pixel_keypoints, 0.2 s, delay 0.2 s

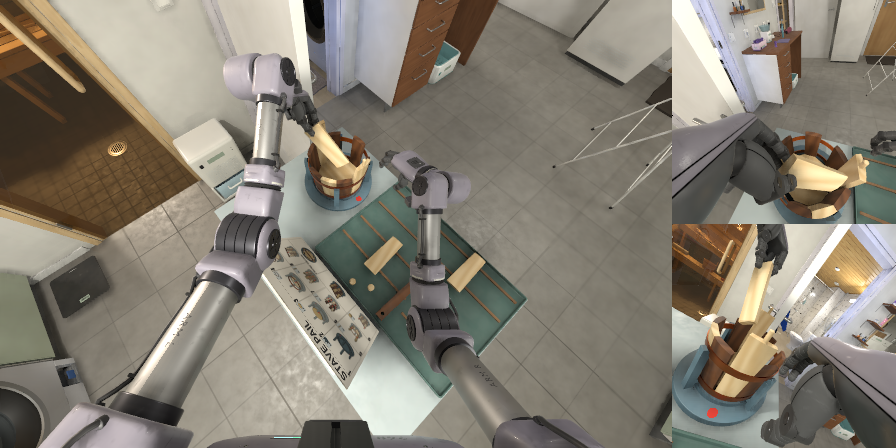R 170 -153 753, -18 9 98, -46 -89 0, 64, tips 15 7 125, 24 86 125, 5 86 125, -11 40 66, -27 38 59. L -65 -264 664, 38 56 74, -19 83 -53, 10, tips 15 -34 124, 21 -59 125, 5 -59 125, -12 -43 56, -28 -40 51. Base. Head 0 69. Camera 856, 0 -36 -93

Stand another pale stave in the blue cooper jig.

R568453539564489521548459540t500500500i500501500m500500500r500500499l500500500 L453293457465358497470351481t502485495i499508497m500508497r500500500l500501501 B500500500
